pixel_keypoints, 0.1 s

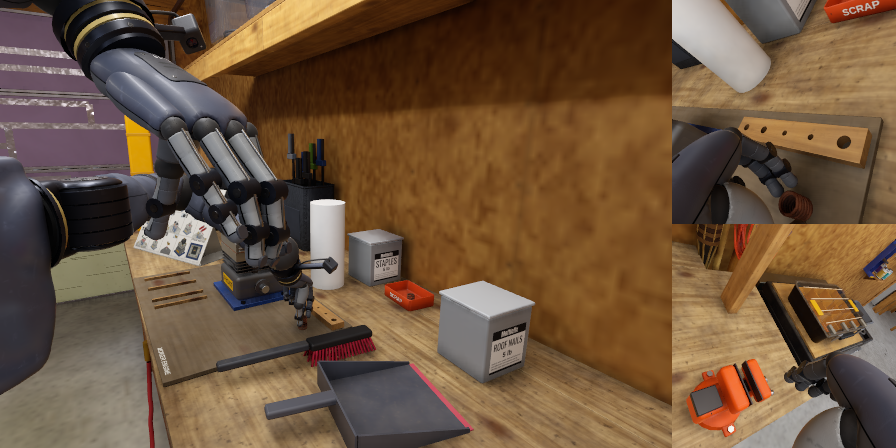R -98 7 302, -1 97 23, 92 10 -38, 96, tips 15 -12 123, 21 106 124, 4 106 125, -13 107 122, -28 104 102. L -82 226 945, -1 97 23, -18 23 -96, 28, tips 15 -25 124, 24 -68 125, 6 -68 125, -10 -40 66, -21 -39 60. Base. Camera 482, 1 -97 -23

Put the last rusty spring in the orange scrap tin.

R364269500 L465567500463642504468631497t500496500i500504500m500503500r500500500l501500500 B500500500
